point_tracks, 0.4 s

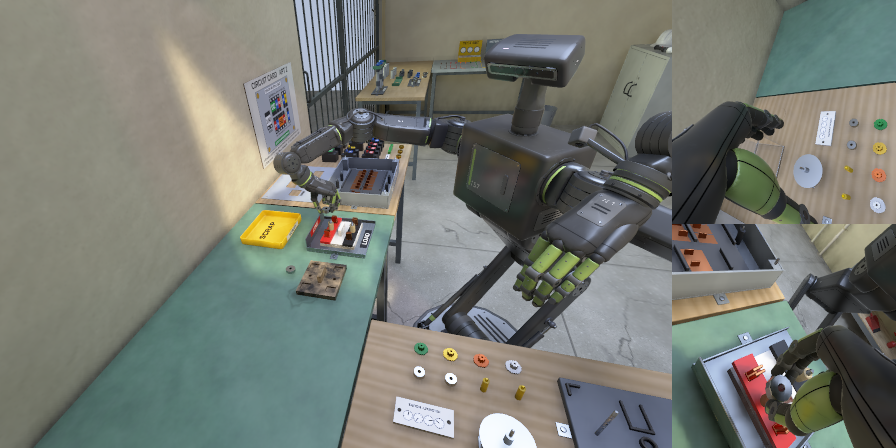R -34 -51 1082, 7 81 58, 96 -22 19, 22, tips 15 28 124, 24 65 126, 7 65 125, -10 42 56, -22 42 51. L 328 76 478, 8 81 58, 93 -27 25, 96, tips 15 12 123, 21 -106 124, 4 -106 125, -13 -107 122, -28 -104 102. Base. Camera 1537, -8 -81 -58
0: (321.5, 176.3, 1.013)
1: (319.0, 209.2, 1.078)
2: (330.9, 206.6, 1.086)
3: (0.015, 0.028, 0.124)
4: (0.024, 0.065, 0.126)
5: (0.007, 0.065, 0.125)
6: (-0.010, 0.042, 0.056)
7: (-0.022, 0.042, 0.051)
10: (581.9, 206.6, 0.408)
11: (581.1, 261.9, 0.492)
12: (522.6, 286.0, 0.463)
13: (0.015, 0.012, 0.123)
14: (0.021, -0.106, 0.124)
15: (0.004, -0.106, 0.125)
16: (-0.013, -0.107, 0.122)
17: (-0.028, -0.104, 0.102)
base: (0.000, 0.000, 0.000)

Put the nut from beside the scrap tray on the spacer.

0: (325.0, 182.1, 1.006)
1: (325.2, 215.2, 1.068)
2: (331.7, 212.0, 1.081)
3: (0.017, 0.042, 0.121)
4: (0.023, 0.058, 0.124)
5: (0.006, 0.059, 0.122)
6: (-0.011, 0.043, 0.056)
10: (581.9, 206.8, 0.408)
11: (581.2, 262.1, 0.492)
12: (522.7, 286.3, 0.463)
